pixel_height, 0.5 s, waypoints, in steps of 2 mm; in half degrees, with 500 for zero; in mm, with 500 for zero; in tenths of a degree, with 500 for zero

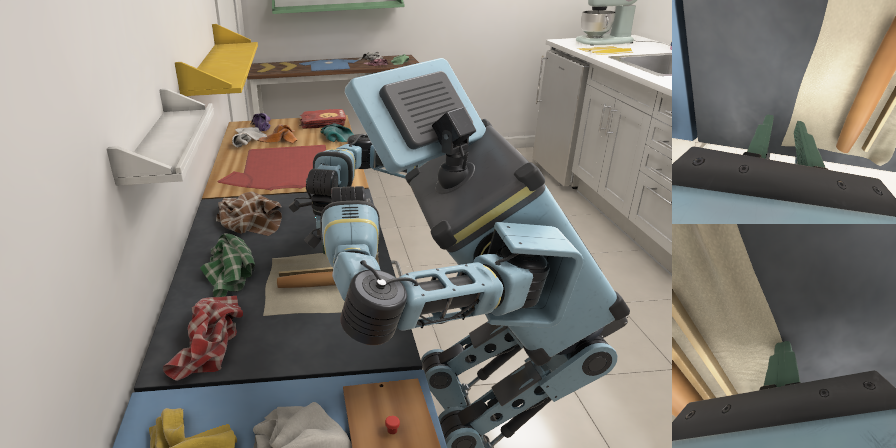R -59 787 1349, 0 100 0, -4 0 100, 0. L 5 706 1044, 0 100 1, -4 -1 100, 30. Base. Camera 1600, -2 46 89, 100 4 0

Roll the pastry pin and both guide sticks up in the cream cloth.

R326247406500500500500 L350284447 B500500500
